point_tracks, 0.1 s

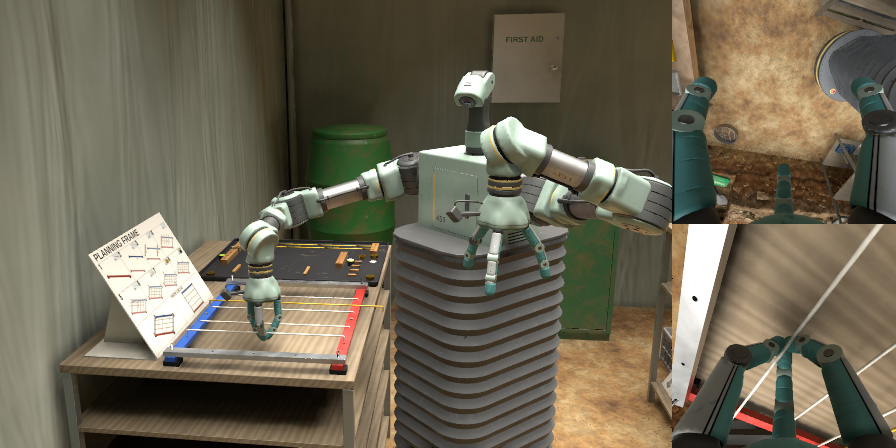R -178 273 1719, 4 99 17, 14 -17 98, 0, tips 0 -6 147, 6 4 147, -6 4 147. L 301 90 1264, 2 97 26, -56 -20 80, 142, tips 0 82 147, 71 -41 147, -71 -41 147. Base. Camera 743, -2 -97 -26
0: (260.5, 286.3, 1.699)
1: (262.1, 334.5, 1.710)
2: (264.1, 331.9, 1.729)
3: (0.000, -0.006, 0.147)
4: (0.006, 0.004, 0.147)
5: (-0.006, 0.004, 0.147)
10: (502.7, 208.5, 1.233)
11: (468.0, 261.4, 1.329)
12: (535.3, 284.6, 1.199)
13: (0.000, 0.082, 0.147)
14: (0.071, -0.041, 0.147)
15: (-0.071, -0.041, 0.147)
base: (0.000, 0.000, 0.000)

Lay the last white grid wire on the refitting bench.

0: (260.7, 288.1, 1.702)
1: (262.3, 336.4, 1.711)
2: (264.2, 333.8, 1.731)
3: (0.000, 0.000, 0.143)
4: (-0.001, -0.001, 0.142)
5: (0.001, -0.001, 0.142)
10: (502.6, 208.5, 1.233)
11: (467.9, 261.5, 1.329)
12: (535.2, 284.5, 1.199)
